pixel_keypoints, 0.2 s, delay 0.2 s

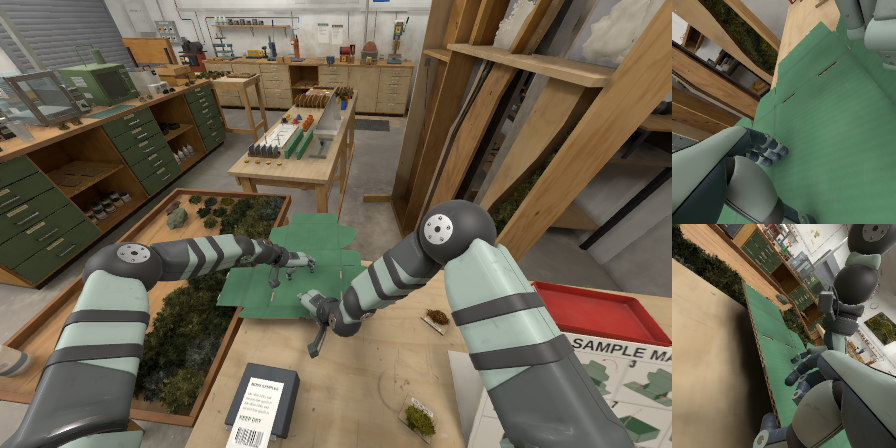R -76 255 649, -13 61 78, -66 -64 40, 23, tips 14 14 91, 13 64 91, 5 37 63, -8 34 56. L -119 174 771, 1 71 70, -87 35 -35, 67, tips 5 1 103, 17 -77 106, 3 -80 105, -10 -82 102. Base. Head 0 43. Camera 665, 0 -73 -68

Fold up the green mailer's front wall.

R479566550481600545474588539t498503498i500500500m500500500r500500500 L460551519451591511476574517t508500501i501497500m500501500r500500500 B500500500
